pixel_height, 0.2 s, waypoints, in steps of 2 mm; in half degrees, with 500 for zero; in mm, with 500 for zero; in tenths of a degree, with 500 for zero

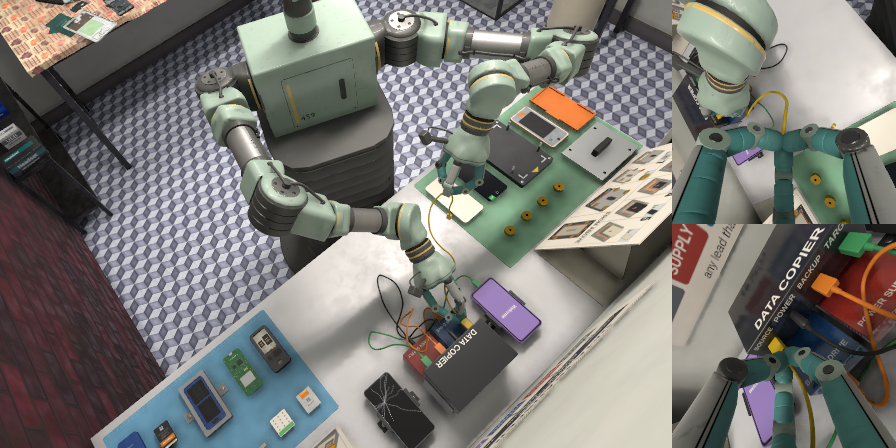R 145 983 299, 47 54 -70, -41 83 37, 0, tips 0 -2 144, 6 4 149, -7 4 149. L 139 855 529, -29 86 -41, -52 22 83, 0, tips 0 6 133, 7 -5 134, -7 -5 133. Base. Camera 1873, -11 87 48, 99 12 0

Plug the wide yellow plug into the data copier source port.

R458314444500500499500t500494500i496497493m504498494 L448192509500500500501t500488491i484510486m516509486 B500500500
